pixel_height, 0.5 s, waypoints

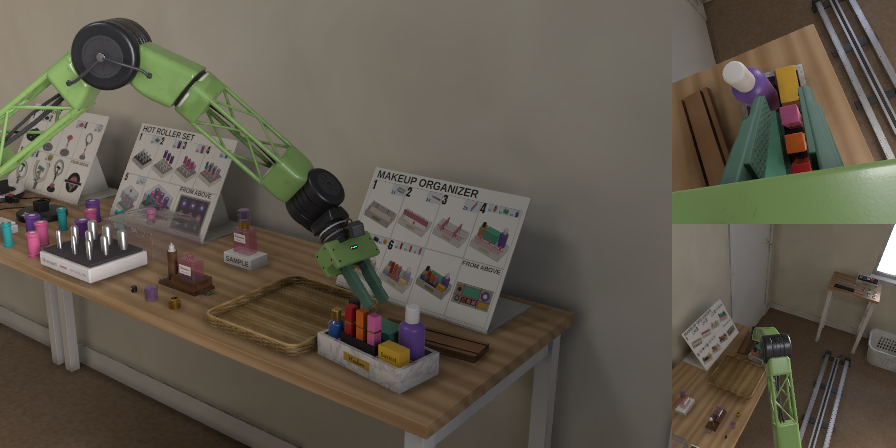R 77 604 1394, 49 70 -53, -73 0 -68, 28. Base. Camera 745, 0 31 95, 100 0 0

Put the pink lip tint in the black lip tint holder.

R359262211500500500540 B500500500
